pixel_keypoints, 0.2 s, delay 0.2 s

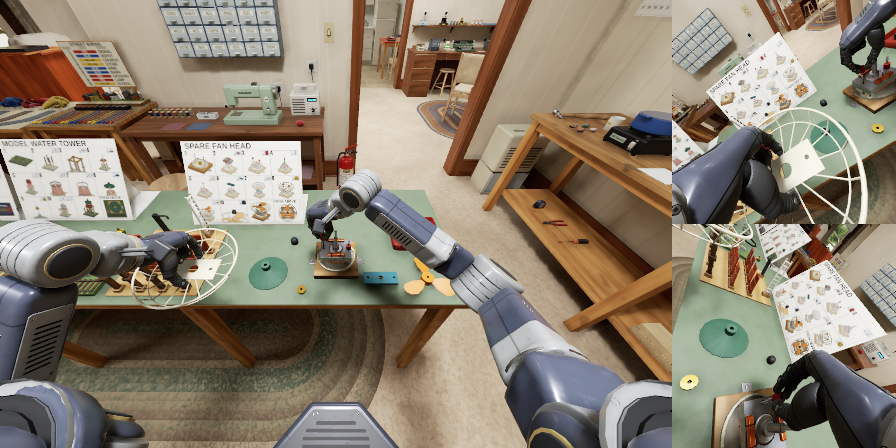R -40 31 649, 4 68 74, -78 -44 45, 6, tips 16 34 124, 24 55 125, 6 55 125, -10 43 56, -22 42 51. L -314 101 490, 6 71 70, 0 70 -71, 33, tips 15 -14 124, 16 -79 125, 6 -45 63, -10 -42 56, -22 -42 51. Base. Head 0 45. Camera 609, -1 -71 -70

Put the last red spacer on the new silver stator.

R481475514488521515483516509t500509497i499496498m500495498r500500500l501499501 L323511499352578511360556489t501486498i501515498m500500500r500500501l500500500 B500500500 E499500
